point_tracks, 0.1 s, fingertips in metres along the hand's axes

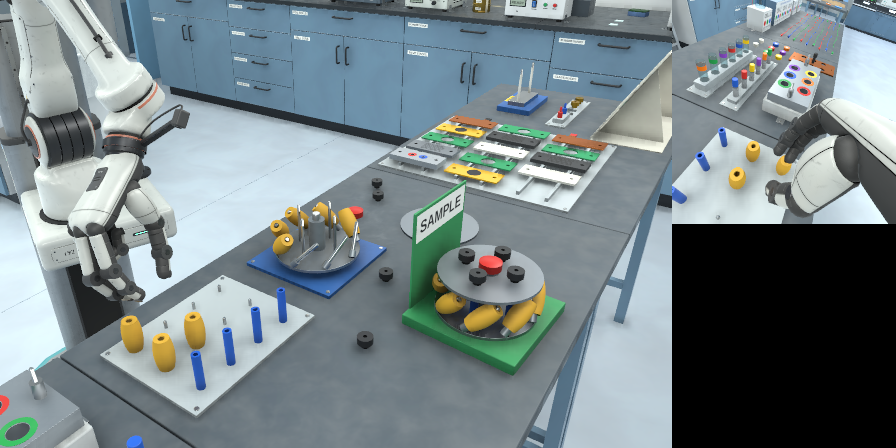R -292 84 898, 34 88 34, -55 48 -69, 39, tips 21 36 176, 33 97 178, 9 97 178, -14 57 94, -30 55 85. Camera 616, -2 -87 -48
0: (108.7, 208.7, 0.858)
1: (160.0, 267.4, 0.918)
2: (130.5, 288.1, 0.878)
3 thumb: (0.021, 0.036, 0.176)
4 index: (0.033, 0.097, 0.178)
5 middle: (0.009, 0.097, 0.178)
6 ring: (-0.014, 0.057, 0.094)
7 little: (-0.030, 0.055, 0.085)

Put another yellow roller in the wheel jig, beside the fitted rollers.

0: (85.6, 217.2, 0.853)
1: (137.7, 280.2, 0.900)
2: (104.5, 299.0, 0.860)
3 thumb: (0.022, 0.037, 0.176)
